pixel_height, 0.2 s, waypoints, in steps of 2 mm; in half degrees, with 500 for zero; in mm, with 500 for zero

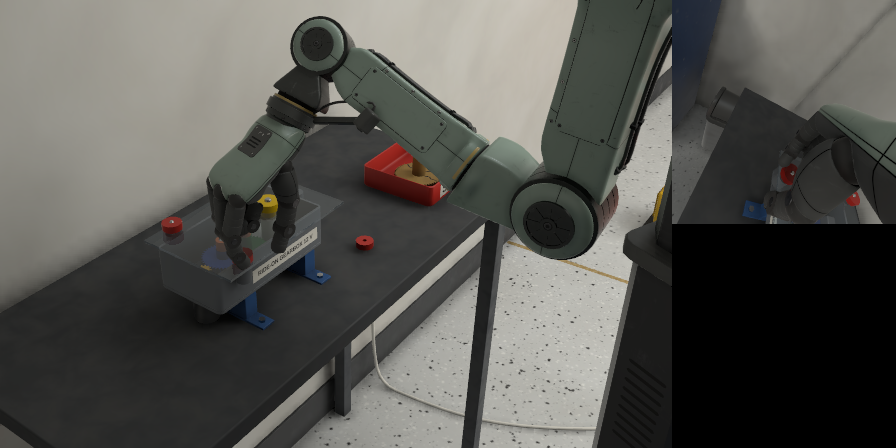R -100 593 893, 0 100 -1, -78 0 -62, 21, tips 20 28 149, 22 83 149, 8 53 89, -13 48 79. Camera 1528, 0 53 85, 100 0 0

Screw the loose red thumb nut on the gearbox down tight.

R248241468501501501499t500500500i498501500m500499500r500500500
